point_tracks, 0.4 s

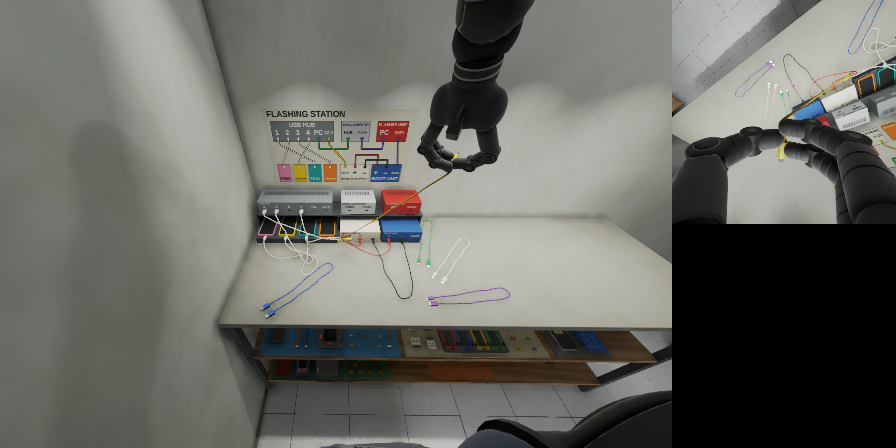R 246 -127 481, 23 51 83, -81 -37 46, 0, tips 0 -12 159, 15 3 159, -15 11 160. Base. Camera 761, 0 -76 -65
0: (463.3, 112.7, 0.381)
1: (454.6, 165.2, 0.476)
2: (444.9, 162.8, 0.485)
3: (0.000, -0.012, 0.159)
4: (0.015, 0.003, 0.159)
5: (-0.015, 0.011, 0.160)
base: (0.000, 0.000, 0.000)

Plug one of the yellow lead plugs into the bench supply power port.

0: (463.6, 106.3, 0.377)
1: (454.4, 160.1, 0.472)
2: (444.6, 157.9, 0.481)
3: (0.000, -0.003, 0.154)
4: (0.015, -0.002, 0.156)
5: (-0.015, 0.002, 0.156)
